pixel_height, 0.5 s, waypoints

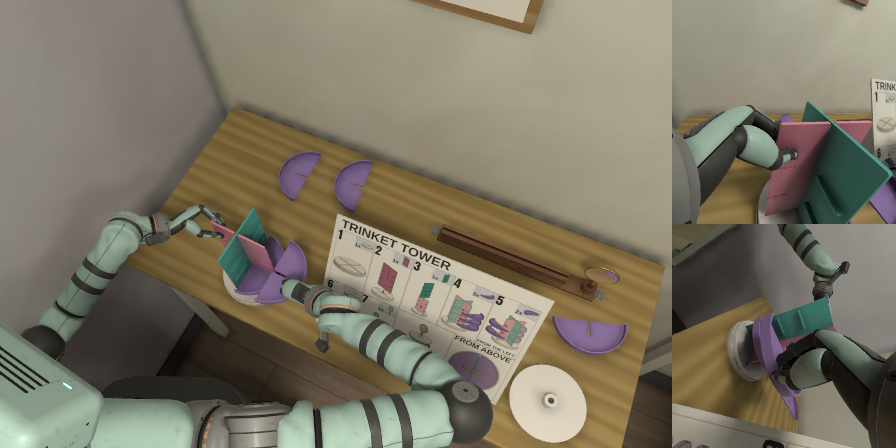R -154 1087 395, -5 90 44, -89 -24 39, 0, tips 13 35 104, 20 46 105, 5 44 106. L -323 1030 513, 77 57 -28, -38 7 -92, 0, tips 13 -32 104, 21 -43 106, 5 -44 105. Base. Camera 1222, -6 89 45, 100 6 0

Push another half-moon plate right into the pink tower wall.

R291283136500499501500t504525486i497488494m499485492 L221232187500500501501t500474486i494517491m499513492 B500500500
